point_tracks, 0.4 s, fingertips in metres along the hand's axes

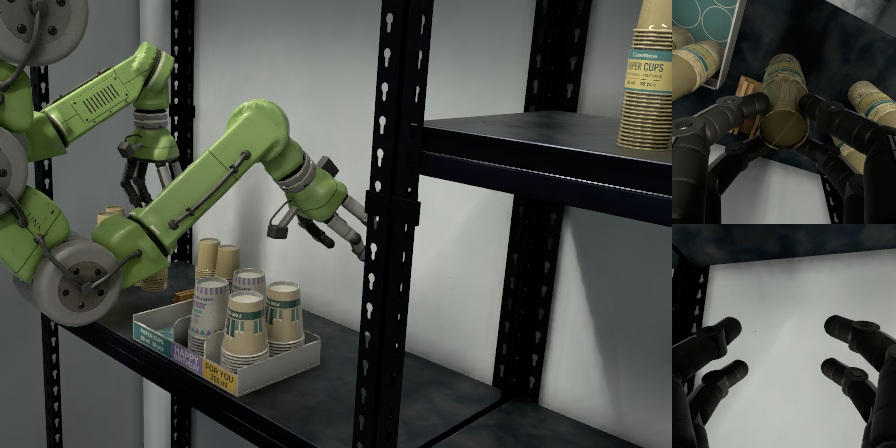R 23 22 1166, 50 58 64, -67 -22 71, 60, tips 19 -38 147, 18 38 147, -18 38 147, -18 -38 147. L -337 -32 1408, -4 95 30, -92 -15 35, 20, tips 19 18 146, 18 -18 146, -18 -18 146, -18 17 146. Base. Camera 1215, 5 -97 -25
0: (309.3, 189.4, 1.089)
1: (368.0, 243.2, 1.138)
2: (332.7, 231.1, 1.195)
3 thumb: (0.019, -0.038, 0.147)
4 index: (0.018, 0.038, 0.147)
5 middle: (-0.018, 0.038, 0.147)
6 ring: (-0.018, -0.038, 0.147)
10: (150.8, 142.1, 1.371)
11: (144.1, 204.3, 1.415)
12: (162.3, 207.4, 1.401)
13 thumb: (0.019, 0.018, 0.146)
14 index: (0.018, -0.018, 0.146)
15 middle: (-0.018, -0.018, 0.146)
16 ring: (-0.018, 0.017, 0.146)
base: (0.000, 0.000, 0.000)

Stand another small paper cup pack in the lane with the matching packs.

0: (309.3, 189.4, 1.089)
1: (368.0, 243.2, 1.138)
2: (332.5, 231.0, 1.195)
6 ring: (-0.018, -0.037, 0.147)
10: (171.2, 138.2, 1.285)
11: (169.3, 205.1, 1.328)
12: (178.8, 207.7, 1.313)
13 thumb: (0.018, 0.015, 0.145)
14 index: (0.018, -0.013, 0.144)
15 middle: (-0.018, -0.012, 0.144)
16 ring: (-0.018, 0.011, 0.144)
